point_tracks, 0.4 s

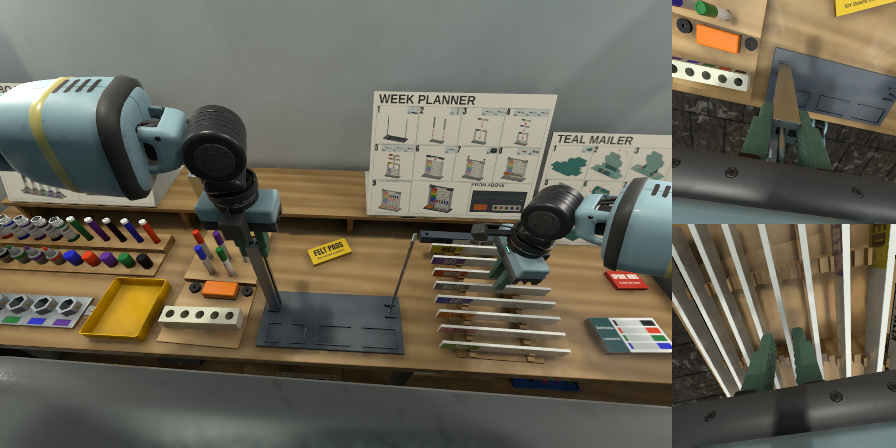R 351 121 602, 1 67 74, 6 -74 67, 18. L -142 44 486, 0 67 74, 100 3 -4, 24. Base. Head 4 48. Camera 627, 0 -67 -74
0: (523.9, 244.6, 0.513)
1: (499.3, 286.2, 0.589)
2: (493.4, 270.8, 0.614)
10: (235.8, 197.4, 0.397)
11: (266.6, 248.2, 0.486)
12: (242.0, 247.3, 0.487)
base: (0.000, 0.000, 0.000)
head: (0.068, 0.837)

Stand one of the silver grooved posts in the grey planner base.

0: (524.1, 244.3, 0.512)
1: (499.4, 285.9, 0.588)
2: (493.5, 270.4, 0.614)
10: (235.8, 197.4, 0.397)
11: (271.6, 248.4, 0.485)
12: (237.0, 247.1, 0.487)
